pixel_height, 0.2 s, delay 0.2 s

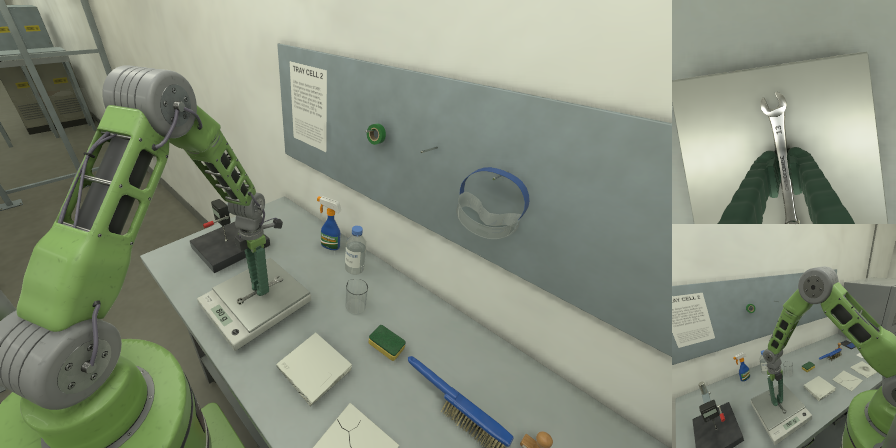R -233 810 775, 0 100 0, 68 0 -73, 9. Camera 883, 1 58 81, 100 -2 0

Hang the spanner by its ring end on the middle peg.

R259282087500500500491
